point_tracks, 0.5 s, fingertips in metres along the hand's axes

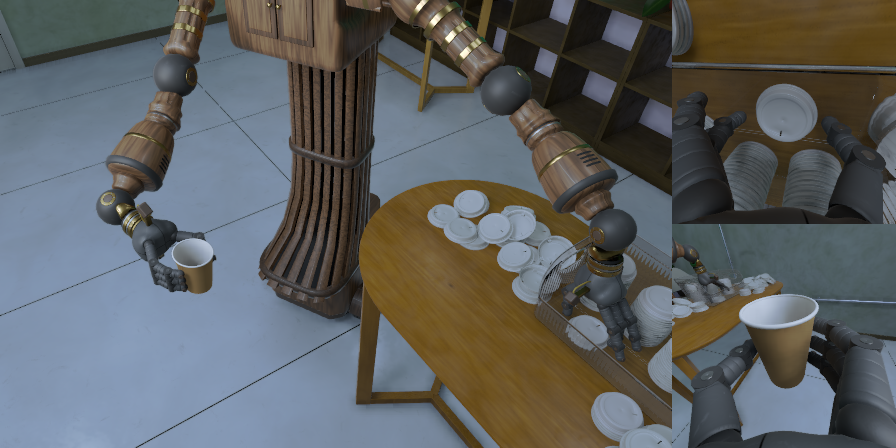R -278 85 1000, 79 51 -34, -60 54 -59, 56, tips 0 -39 145, 23 37 147, 0 35 147, -23 34 147. L 519 206 1051, 9 84 54, -47 -44 76, 89, tips 0 55 145, 23 -88 140, 0 -52 147, -23 -88 140. Camera 898, 1 -73 -69
0: (151.0, 234.3, 1.041)
1: (206.8, 255.1, 1.023)
2: (176.7, 278.2, 0.978)
3 thumb: (0.000, -0.039, 0.145)
4 index: (0.023, 0.037, 0.147)
5 middle: (0.000, 0.035, 0.147)
6 ring: (-0.023, 0.034, 0.147)
10: (599.7, 277.9, 0.986)
11: (567.1, 308.4, 1.092)
12: (612.2, 340.0, 1.009)
13 thumb: (0.000, 0.055, 0.145)
14 index: (0.023, -0.088, 0.140)
15 middle: (0.000, -0.052, 0.147)
16 ring: (-0.023, -0.088, 0.140)

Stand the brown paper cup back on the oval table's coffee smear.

0: (151.0, 234.4, 1.041)
1: (206.2, 255.8, 1.022)
2: (177.6, 277.8, 0.979)
3 thumb: (0.000, -0.036, 0.145)
4 index: (0.023, 0.035, 0.147)
5 middle: (0.000, 0.035, 0.146)
6 ring: (-0.023, 0.033, 0.147)
10: (615.8, 251.5, 0.936)
11: (578.3, 286.1, 1.043)
12: (629.2, 318.6, 0.957)
13 thumb: (0.000, 0.056, 0.145)
14 index: (0.023, -0.102, 0.129)
15 middle: (0.000, -0.054, 0.147)
16 ring: (-0.023, -0.102, 0.129)
